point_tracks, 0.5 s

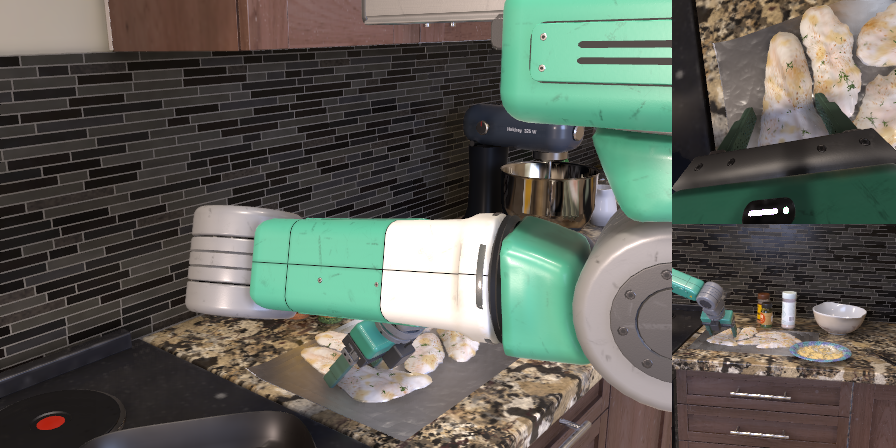R 28 216 1055, -44 63 65, 71 -20 67, 83. Base. Camera 502, -2 -96 -26
0: (392.3, 323.8, 0.977)
1: (328.8, 378.2, 1.020)
2: (376.4, 355.2, 1.089)
base: (0.000, 0.000, 0.000)

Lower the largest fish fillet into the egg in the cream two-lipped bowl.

0: (392.4, 323.9, 0.977)
1: (328.8, 378.4, 1.020)
2: (376.4, 355.6, 1.089)
